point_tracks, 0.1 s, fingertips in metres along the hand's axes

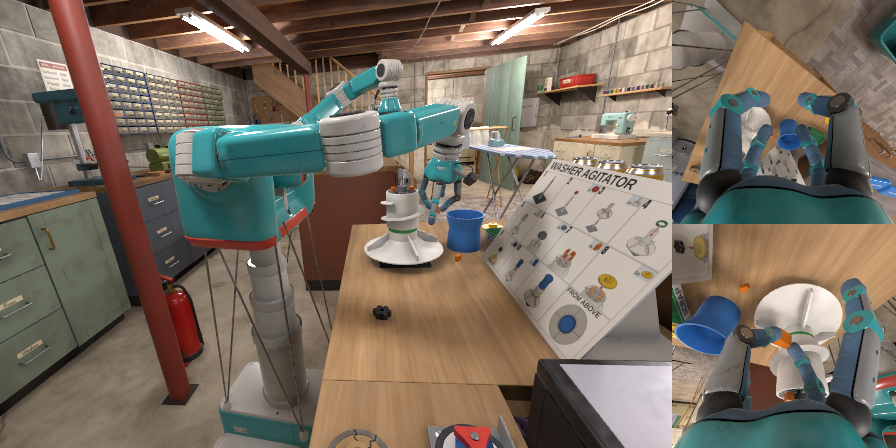R 250 -44 750, 1 85 52, -91 -21 37, 14, tips 0 -13 122, 76 0 121, 0 14 122, -76 0 122. L 195 -315 1089, 8 95 31, 28 -32 91, 44, tips 0 29 123, 29 0 123, 0 -29 123, -29 0 123. Base. Camera 380, -8 -95 -30
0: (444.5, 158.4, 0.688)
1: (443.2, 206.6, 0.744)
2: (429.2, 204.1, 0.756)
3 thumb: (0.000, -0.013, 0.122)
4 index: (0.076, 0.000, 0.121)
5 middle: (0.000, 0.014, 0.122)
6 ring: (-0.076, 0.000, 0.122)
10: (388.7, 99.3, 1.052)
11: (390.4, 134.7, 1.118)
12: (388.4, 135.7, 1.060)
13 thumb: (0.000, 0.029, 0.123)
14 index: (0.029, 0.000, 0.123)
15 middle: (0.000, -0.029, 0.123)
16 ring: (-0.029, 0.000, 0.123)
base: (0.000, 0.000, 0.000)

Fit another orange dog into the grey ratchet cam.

0: (440.0, 143.3, 0.708)
1: (435.8, 190.9, 0.766)
2: (427.6, 189.8, 0.772)
3 thumb: (0.000, 0.001, 0.114)
5 middle: (0.000, -0.005, 0.110)
10: (388.6, 99.3, 1.052)
11: (390.4, 134.7, 1.117)
12: (388.3, 135.7, 1.059)
16 ring: (-0.030, 0.000, 0.123)
